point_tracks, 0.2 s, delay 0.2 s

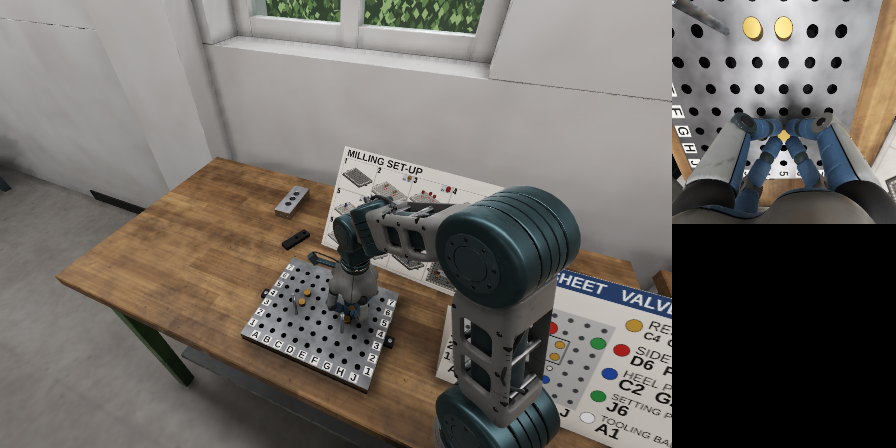R 38 199 739, -1 73 68, 93 -25 28, 13, tips 0 -16 157, 16 0 157, 0 16 157, -16 0 157. Base. Head 24 43. Camera 1553, 0 -73 -68
0: (353.0, 275.3, 0.657)
1: (344.4, 308.1, 0.734)
2: (356.9, 303.7, 0.743)
3: (0.000, -0.016, 0.157)
4: (0.016, 0.000, 0.157)
5: (0.000, 0.016, 0.157)
6: (-0.016, 0.000, 0.157)
base: (0.000, 0.000, 0.000)
head: (0.420, 0.750)

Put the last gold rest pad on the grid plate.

0: (353.1, 275.0, 0.656)
1: (342.8, 308.4, 0.733)
2: (358.5, 302.9, 0.744)
3: (0.000, -0.021, 0.157)
4: (0.020, 0.000, 0.157)
5: (0.000, 0.020, 0.157)
6: (-0.020, 0.000, 0.157)
head: (0.418, 0.750)
